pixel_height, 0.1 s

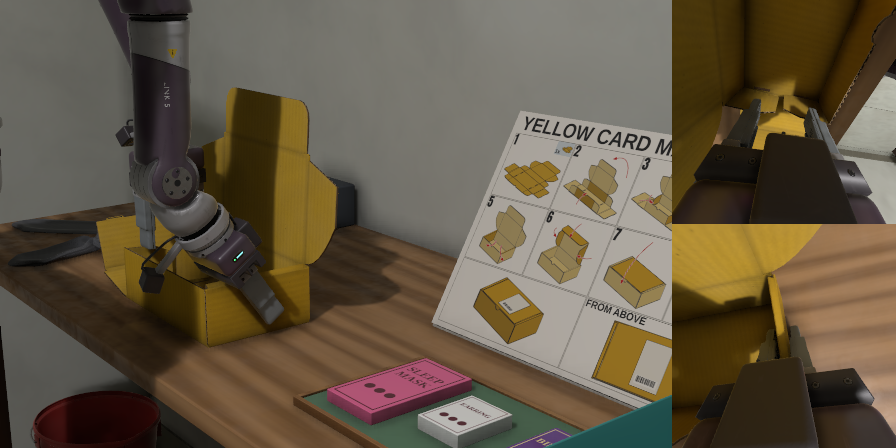R -94 441 1241, 48 82 31, 58 -3 -82, 20. L -236 392 1414, 1 100 1, -80 1 -60, 63. Base. Camera 475, 0 26 97, 100 1 0

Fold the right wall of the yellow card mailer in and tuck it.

R265306034500500500497 L169238076500500500501 B500500500
